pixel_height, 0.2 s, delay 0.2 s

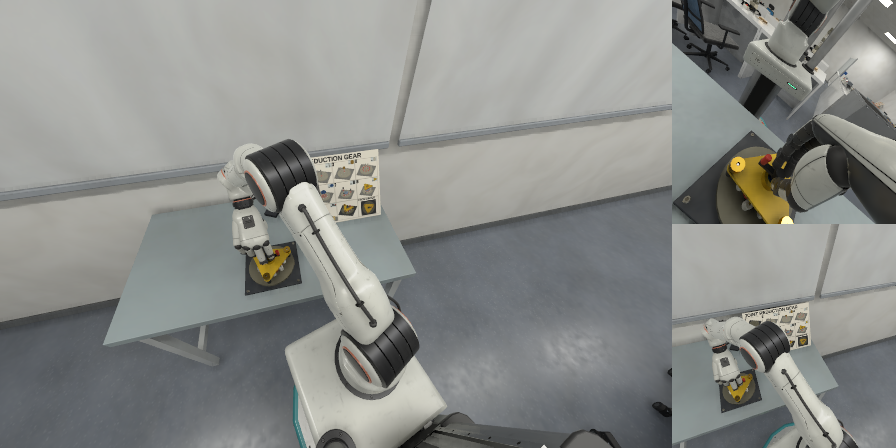R -256 709 443, -1 100 -5, 35 -4 -94, 10, tips 22 51 176, 34 83 178, 9 81 178, -14 61 79, -31 59 72. Camera 804, 0 77 64, 100 0 0

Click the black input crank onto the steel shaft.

R266253095500500500503t500498500i500502500m500502500r500500500l501500500
